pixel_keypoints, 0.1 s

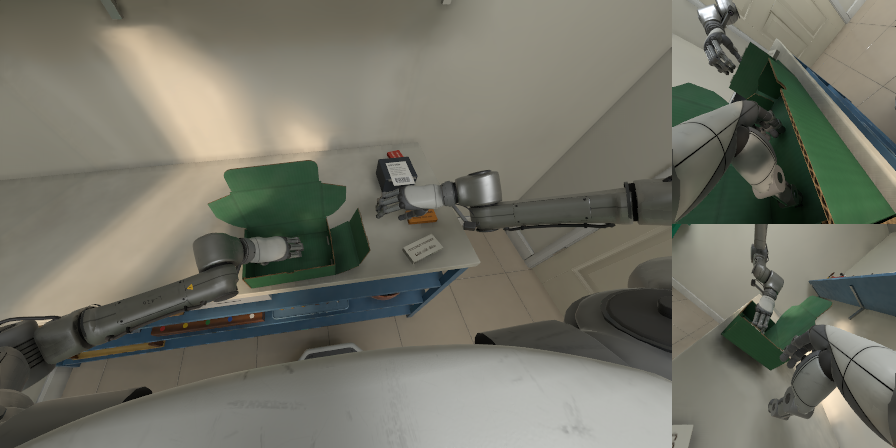R 164 -25 690, -42 33 84, -91 -20 -37, 61, tips 12 13 134, 24 92 135, 6 88 136, -11 91 131. L -168 101 729, -4 23 97, -97 23 -9, 92, tips 10 4 133, 23 -104 135, 7 -104 135, -11 -105 131. Base. Head -8 56. Camera 1478, 0 -56 -83

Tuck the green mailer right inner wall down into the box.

R584465499563489501544483507t501506500i500493500m500495500r500493500 L437543516429556513461544513t500497500i501499500m500500500r500500500 B500500500 E500499
